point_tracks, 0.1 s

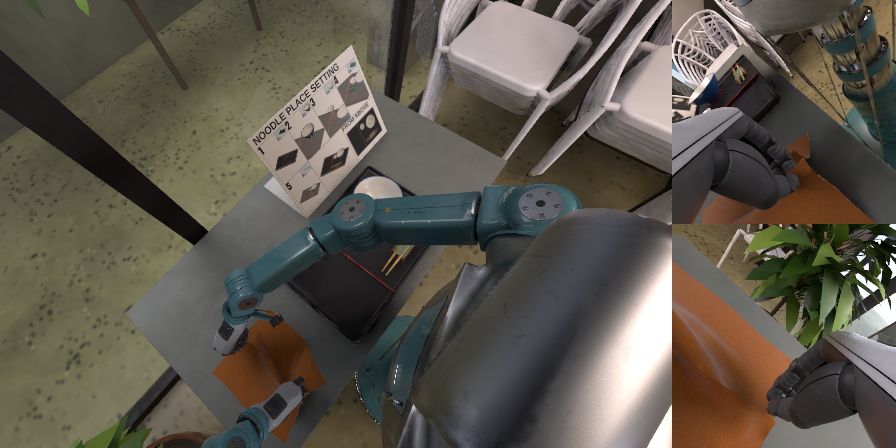R -240 298 799, 6 40 92, -67 70 -26, 0, tips 15 44 124, 22 54 126, 4 51 125. L -99 410 741, 6 40 92, -67 70 -26, 0, tips 14 -45 122, 21 -58 125, 4 -56 124. Base. Camera 1681, -6 -40 -91
0: (222.8, 336.5, 0.690)
1: (244.0, 336.5, 0.802)
2: (238.2, 342.8, 0.797)
3: (0.015, 0.044, 0.124)
4: (0.022, 0.054, 0.126)
5: (0.004, 0.051, 0.125)
10: (282.0, 402.9, 0.631)
11: (290.0, 400.0, 0.738)
12: (295.9, 392.8, 0.744)
13: (0.014, -0.045, 0.122)
14: (0.021, -0.058, 0.125)
15: (0.004, -0.056, 0.124)
base: (0.000, 0.000, 0.000)

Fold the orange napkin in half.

0: (222.5, 336.4, 0.688)
1: (245.3, 334.9, 0.802)
2: (236.3, 344.4, 0.794)
3: (0.015, 0.029, 0.126)
4: (0.022, 0.066, 0.127)
5: (0.004, 0.064, 0.126)
10: (282.3, 402.7, 0.634)
11: (290.3, 399.8, 0.741)
12: (296.2, 392.7, 0.746)
13: (0.018, -0.057, 0.117)
14: (0.020, -0.046, 0.121)
15: (0.005, -0.053, 0.122)
